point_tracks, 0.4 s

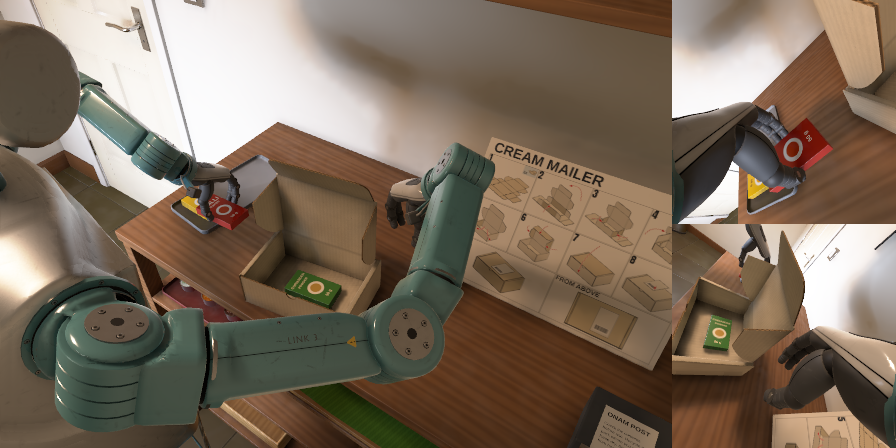R 128 13 948, 3 74 68, -47 -59 66, 45, tips 15 17 124, 21 77 126, 4 77 125. L -252 -37 1146, 4 73 68, -57 57 -59, 54, tips 15 -13 124, 21 -81 125, 4 -82 125. Base. Camera 847, -3 -74 -68
0: (409.5, 177.4, 0.867)
1: (415.3, 240.7, 0.927)
2: (395.3, 219.5, 0.970)
3: (0.015, 0.017, 0.124)
4: (0.021, 0.077, 0.126)
5: (0.004, 0.077, 0.125)
10: (209.5, 161.7, 1.065)
11: (208.4, 215.5, 1.124)
12: (231.8, 196.9, 1.168)
13: (0.015, -0.013, 0.124)
14: (0.021, -0.081, 0.125)
15: (0.004, -0.082, 0.125)
base: (0.000, 0.000, 0.000)

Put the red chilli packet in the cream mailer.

0: (409.5, 177.4, 0.867)
1: (415.2, 240.6, 0.927)
2: (395.5, 219.6, 0.970)
3: (0.015, 0.016, 0.124)
4: (0.021, 0.076, 0.125)
5: (0.004, 0.076, 0.125)
10: (211.3, 186.8, 0.981)
11: (205.8, 241.9, 1.040)
12: (223.3, 225.3, 1.081)
13: (0.015, -0.020, 0.124)
14: (0.020, -0.076, 0.124)
15: (0.004, -0.079, 0.124)
